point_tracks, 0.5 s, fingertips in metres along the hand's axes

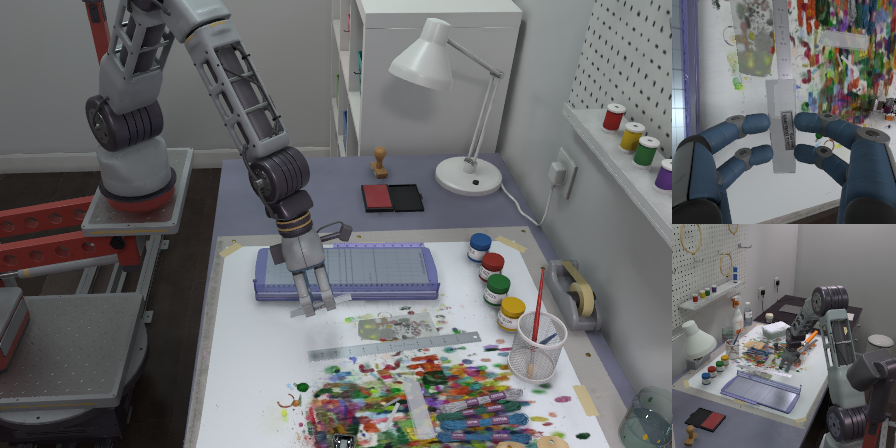R -27 147 1087, 26 91 33, 11 31 -95, 21, tips 18 -20 130, 18 17 131, -18 18 131, -18 -19 131. Base. Camera 853, 2 -80 -60
0: (300.8, 245.3, 1.047)
1: (318.8, 301.2, 1.106)
2: (320.8, 311.3, 1.067)
3 thumb: (0.018, -0.020, 0.130)
4 index: (0.018, 0.017, 0.131)
5 middle: (-0.018, 0.018, 0.131)
6 ring: (-0.018, -0.019, 0.131)
base: (0.000, 0.000, 0.000)

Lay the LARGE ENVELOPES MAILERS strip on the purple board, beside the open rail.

0: (323.8, 214.3, 1.128)
1: (337.1, 264.3, 1.198)
2: (338.3, 274.4, 1.163)
3 thumb: (0.018, -0.019, 0.130)
4 index: (0.018, 0.015, 0.129)
5 middle: (-0.018, 0.015, 0.130)
6 ring: (-0.018, -0.016, 0.129)
